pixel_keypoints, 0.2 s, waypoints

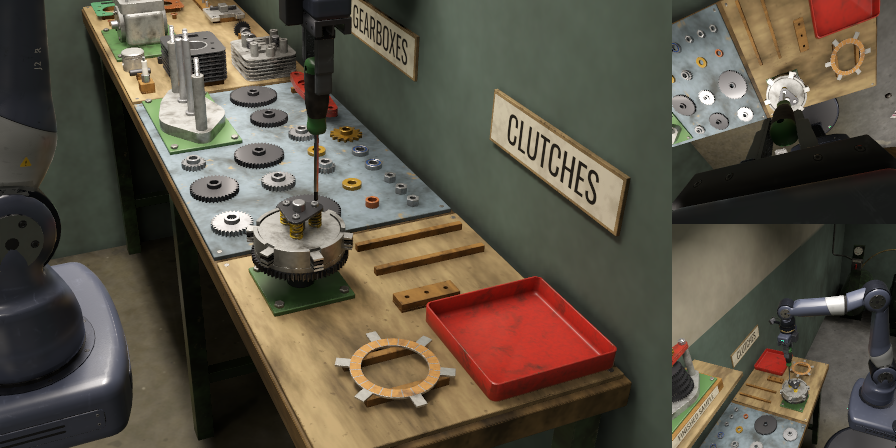R -23 -183 1112, -1 86 50, 35 48 -81, 31. Base. Camera 715, 0 -86 -51

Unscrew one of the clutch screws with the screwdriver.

R481146500483276497478292502
